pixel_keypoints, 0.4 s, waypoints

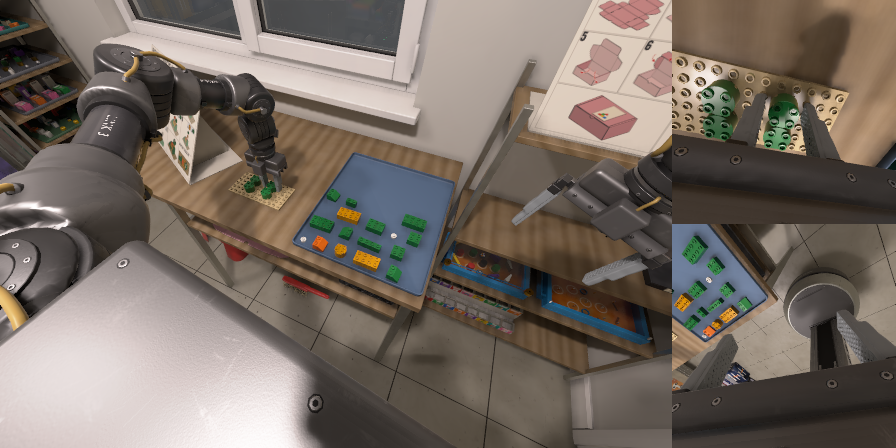R 325 32 398, -21 55 81, 64 71 -31, 110. L -201 -123 847, 0 61 79, 90 34 -26, 40. Camera 620, 0 -61 -79

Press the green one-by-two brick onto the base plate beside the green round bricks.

R811452499 L427390489443442490427433490
